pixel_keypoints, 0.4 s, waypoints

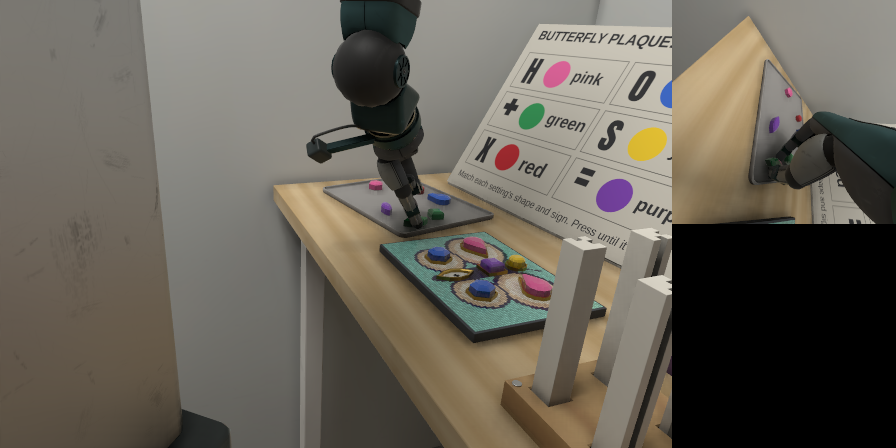R 107 -14 698, 36 88 31, 10 -37 92, 4, tips 15 33 125, 16 59 126, 6 43 69. Base. Camera 262, 3 -93 -37

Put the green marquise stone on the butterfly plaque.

R548362497577491494577480500t500498500i500502500m500500500 B500500500
